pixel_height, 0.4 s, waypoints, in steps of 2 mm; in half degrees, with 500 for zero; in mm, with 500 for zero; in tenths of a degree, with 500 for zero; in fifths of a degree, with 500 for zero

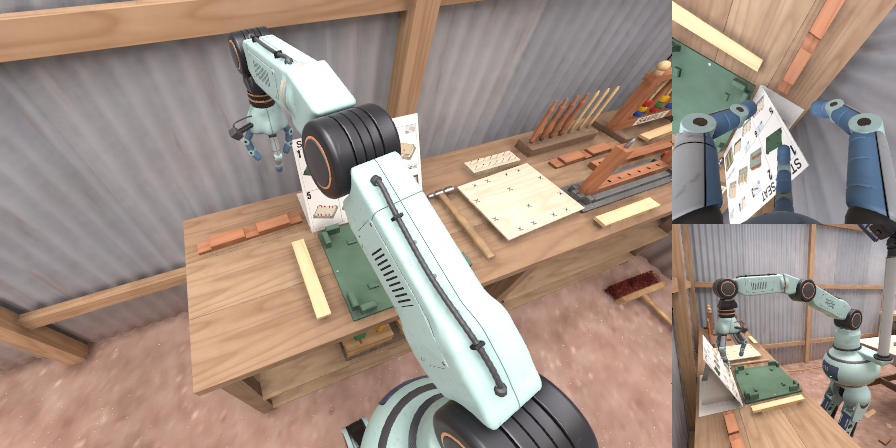R -160 483 609, 0 100 -1, -38 1 92, 69, tips 0 -43 147, 37 21 147, -37 21 147. Base. Head -21 51. Camera 1559, 0 78 62, 100 0 0

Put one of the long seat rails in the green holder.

R273156538500500500499t500500500i500500500m500500500 B504508501
